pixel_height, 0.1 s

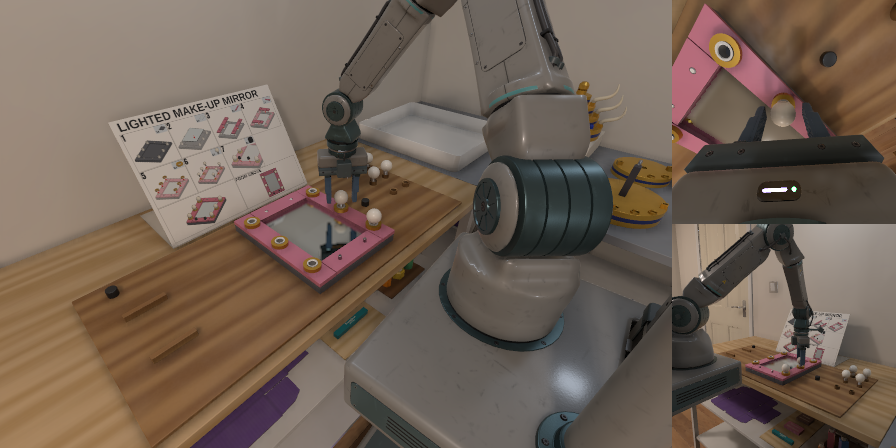R 13 460 743, 0 100 0, 99 0 12, 52. Base. Camera 534, 0 59 81, 100 0 0

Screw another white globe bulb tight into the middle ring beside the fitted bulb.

R340196074500502500479
